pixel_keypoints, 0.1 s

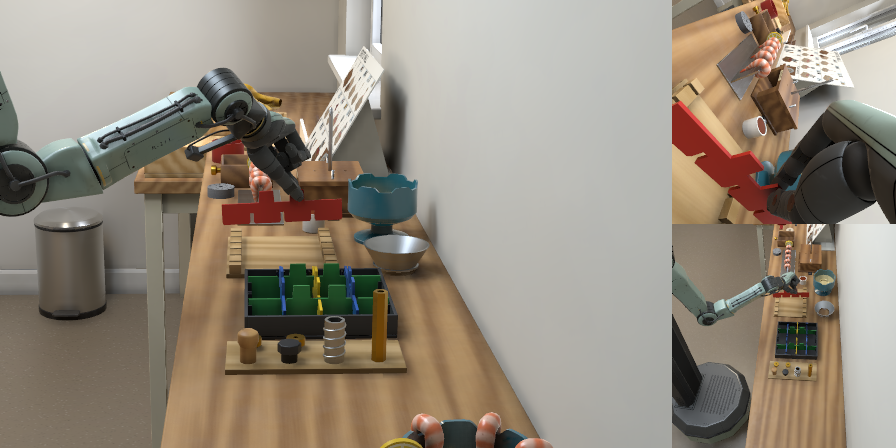R -69 -60 1913, 51 78 36, 1 -43 90, 0, tips 19 46 148, 22 63 150, 8 52 78, -14 50 71. Camera 591, 2 -96 -27

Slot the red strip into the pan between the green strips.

R422356499459445498459437500t501511496i502489496m500501498r500501498
